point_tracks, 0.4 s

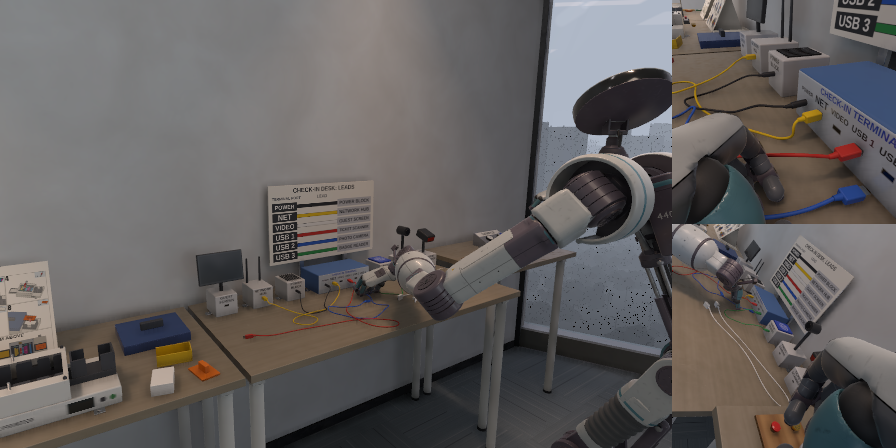R 941 -21 1969, -18 95 25, -98 -19 2, 9, tips 24 37 133, 26 80 135, 8 54 93. L 125 296 1813, -25 74 63, 90 -7 43, 9, tips 24 -37 133, 26 -80 135, 8 -54 93. Base. Camera 1425, 0 -98 -18
0: (548.1, 193.1, 1.939)
1: (543.3, 219.0, 1.968)
2: (536.9, 217.8, 1.969)
3: (0.024, 0.037, 0.133)
4: (0.026, 0.080, 0.135)
5: (0.008, 0.054, 0.093)
10: (373.2, 274.1, 1.738)
11: (367.6, 292.4, 1.820)
12: (361.6, 293.4, 1.807)
13: (0.024, -0.037, 0.133)
14: (0.026, -0.080, 0.135)
15: (0.008, -0.054, 0.093)
base: (0.000, 0.000, 0.000)

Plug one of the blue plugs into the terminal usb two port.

0: (548.1, 193.1, 1.939)
1: (543.2, 219.1, 1.968)
2: (536.9, 217.8, 1.969)
10: (373.3, 274.4, 1.738)
11: (367.8, 292.8, 1.820)
12: (361.6, 293.7, 1.807)
15: (0.009, -0.055, 0.094)
